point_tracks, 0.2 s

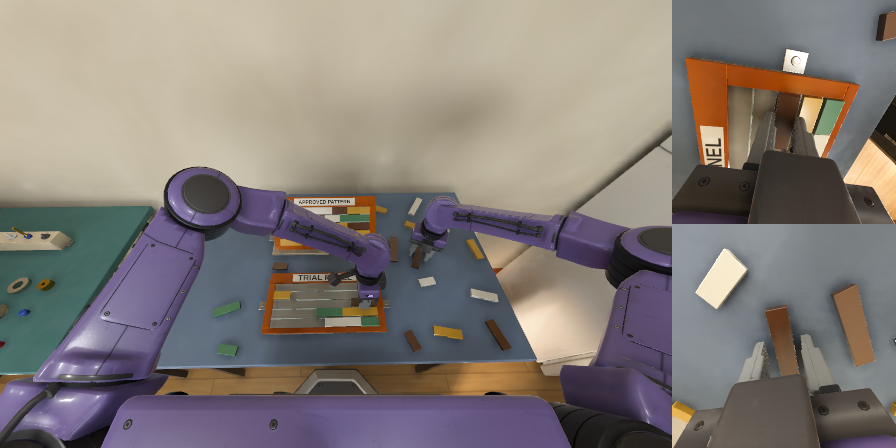R 277 99 747, 0 62 78, -91 -32 25, 40. L 79 217 641, 0 73 68, 2 68 -73, 22. Base. Head 0 52. Camera 667, 0 -62 -78
0: (430.1, 231.4, 0.653)
1: (427.3, 255.8, 0.740)
2: (409.2, 249.5, 0.755)
10: (366.9, 274.6, 0.560)
11: (363.6, 305.8, 0.626)
12: (362.0, 292.2, 0.657)
base: (0.000, 0.000, 0.000)
head: (0.001, 0.902)

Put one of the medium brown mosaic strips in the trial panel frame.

0: (430.1, 231.3, 0.653)
1: (427.2, 255.7, 0.740)
2: (409.1, 249.4, 0.755)
10: (367.0, 274.2, 0.560)
11: (363.5, 303.6, 0.630)
12: (362.3, 293.2, 0.654)
